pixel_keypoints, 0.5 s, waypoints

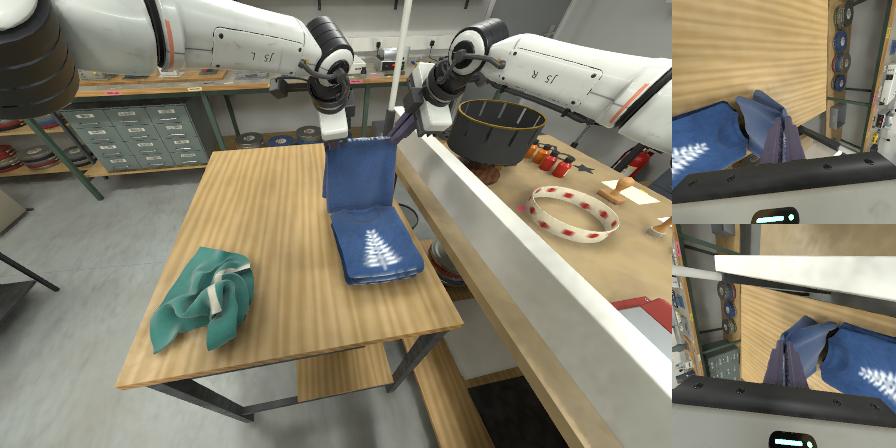R 149 -221 596, -24 16 96, 14 98 -13, 5. L -6 -201 576, 3 13 99, -15 -98 13, 6. Base. Head 0 45. Camera 1315, 0 -71 -71

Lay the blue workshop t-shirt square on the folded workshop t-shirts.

R610395353573425383574436384 L508410344507434378508447379 B500500500
